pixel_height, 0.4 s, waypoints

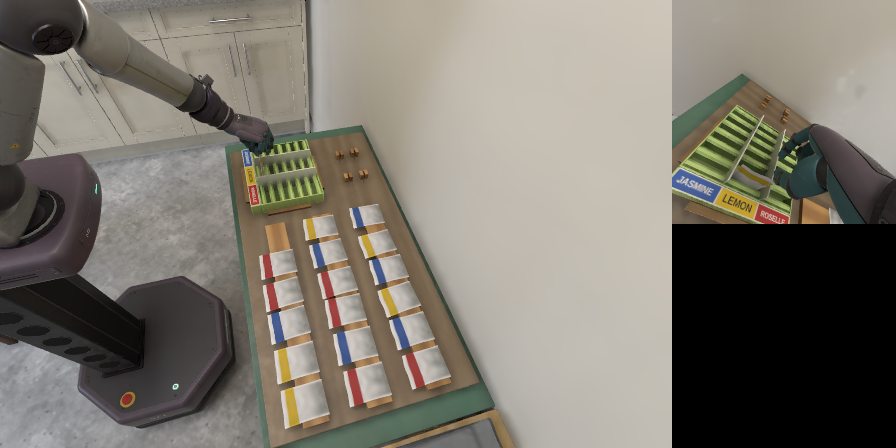R -185 653 684, 6 100 1, 98 -6 19, 4, tips 16 39 123, 20 71 126, 6 45 63, -10 43 56, -21 42 51. Base. Camera 808, 3 82 57, 100 -3 0

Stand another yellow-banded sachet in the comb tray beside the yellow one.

R283186144510506440499t500501500i500500500m500500500r500499500l500499501 B500500500
